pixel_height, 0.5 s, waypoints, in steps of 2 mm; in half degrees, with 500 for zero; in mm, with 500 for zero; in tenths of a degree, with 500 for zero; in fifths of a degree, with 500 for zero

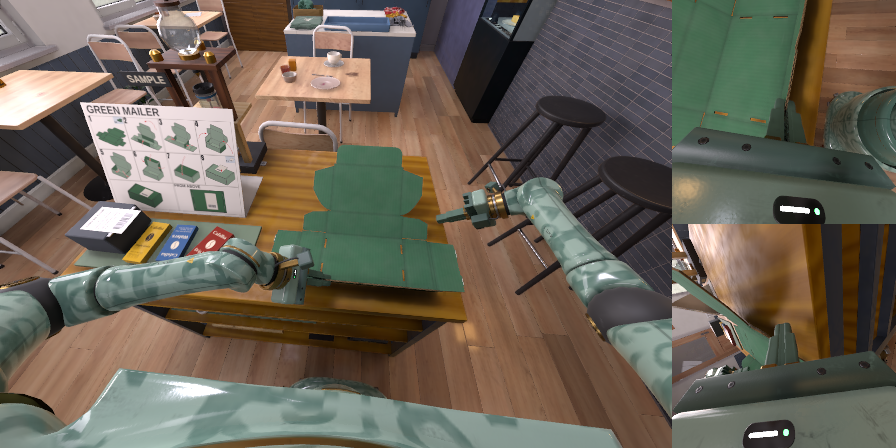R 306 509 407, -74 64 21, 64 77 -6, 0. L -27 491 211, 66 73 19, -9 32 -94, 3. Base. Head 6 53. Camera 1345, 0 80 61, 100 0 0

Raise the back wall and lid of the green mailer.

R437212419480525518500 L323278428495500497497 B500500500
